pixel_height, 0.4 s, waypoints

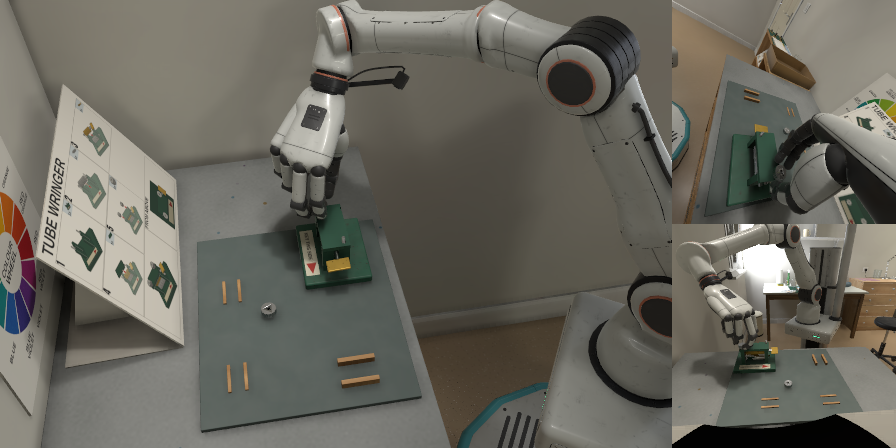R -43 819 858, -2 100 1, -41 0 -91, 29, tips 21 41 176, 33 92 178, 9 92 178, -14 57 94, -30 55 84. Base. Camera 934, -1 72 70, 100 2 0

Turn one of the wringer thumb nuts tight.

R321199114499475498486t500507500i500493500m500495500r500501499l500501499 B500500500
